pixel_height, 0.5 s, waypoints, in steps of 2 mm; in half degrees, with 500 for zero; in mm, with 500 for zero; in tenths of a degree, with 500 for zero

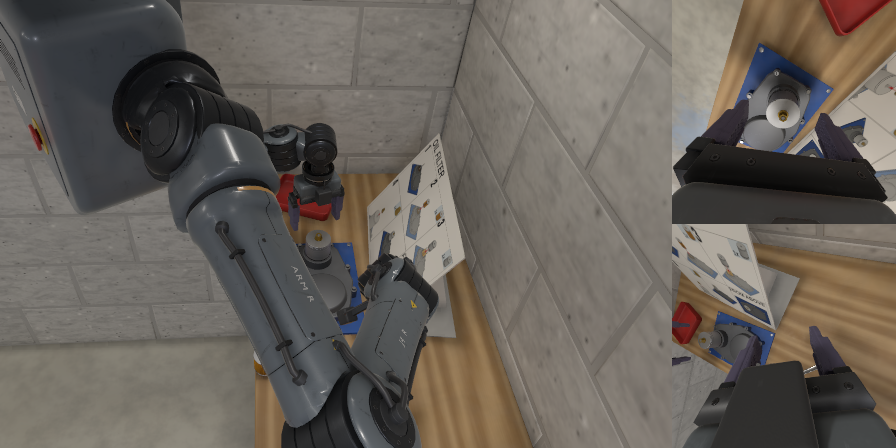R 183 788 617, 31 83 46, 56 23 -80, 70. L 13 878 933, 0 100 0, 91 0 41, 94. Base. Camera 1879, 5 69 72, 100 -7 0

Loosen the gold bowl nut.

R325344505474540518500 L314217500 B500500500
